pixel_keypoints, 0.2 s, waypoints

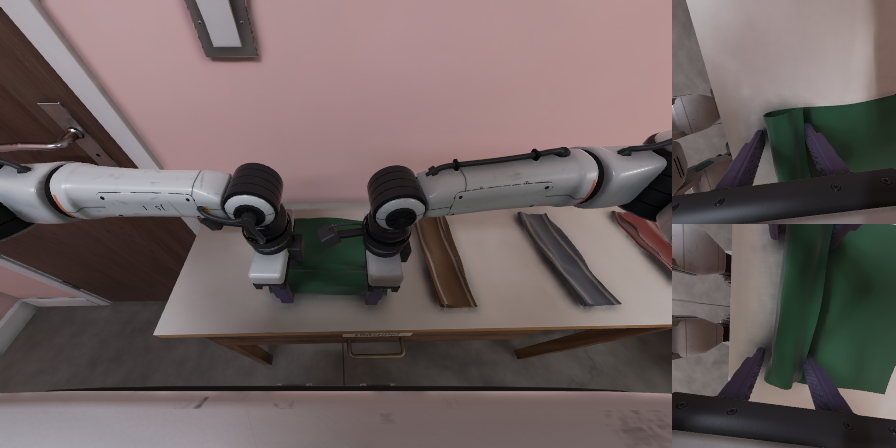R 73 127 478, 0 61 79, 1 -79 61, 62. L -99 124 479, 0 61 79, 1 -79 61, 62. Base. Head 0 52. Camera 1272, 0 -61 -79

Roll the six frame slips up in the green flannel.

R541544500535617496532559504 L442542500 B500500500
